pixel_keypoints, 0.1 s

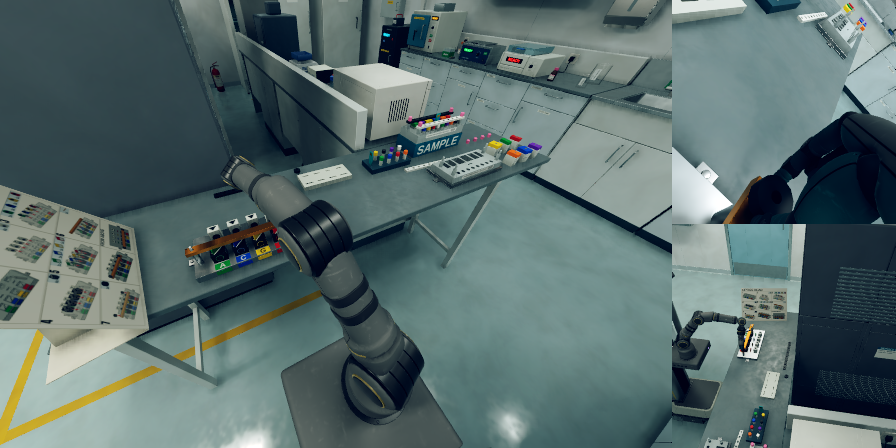R -140 -33 701, -2 69 73, 89 -33 33, 14, tips 11 20 104, 13 57 105, 6 37 53. Base. Camera 584, 0 -70 -72

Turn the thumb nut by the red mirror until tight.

R448436499447484501461481497t502500499i501502500m500500500 B500500500
